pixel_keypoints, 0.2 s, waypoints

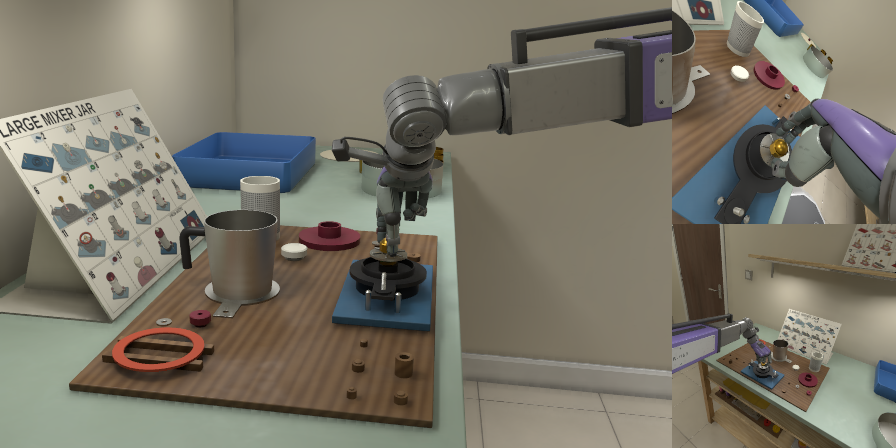R 76 24 972, -3 95 30, 4 -30 95, 31, tips 11 24 121, 24 72 123, 6 69 122, -8 28 69, -17 30 60. Base. Camera 406, 2 -95 -30

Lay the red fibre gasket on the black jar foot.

R557400500557532498547513502t503498500i499501500m500503501r499502507l500501505 B500500500
